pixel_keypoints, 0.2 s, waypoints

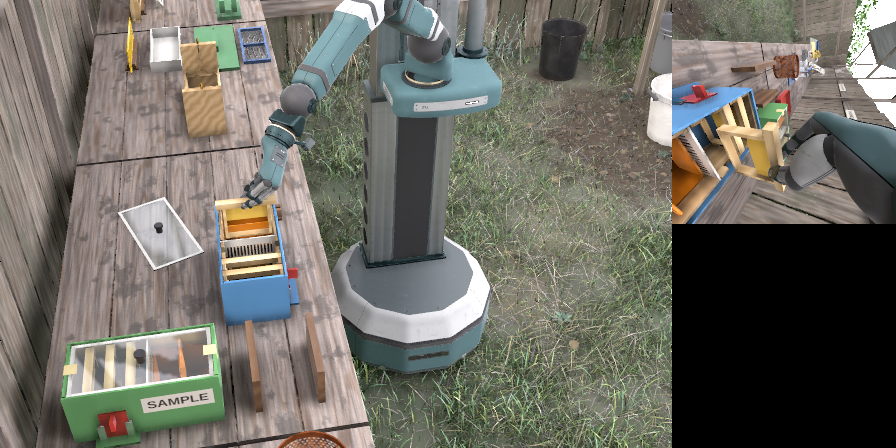R -190 -50 1660, -68 65 36, 17 61 -78, 3, tips 15 34 124, 16 59 125, 7 45 62. Base. Camera 1222, -1 -79 -62

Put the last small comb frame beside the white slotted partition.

R447433512410486510411493513t501513496i502486495m500500500
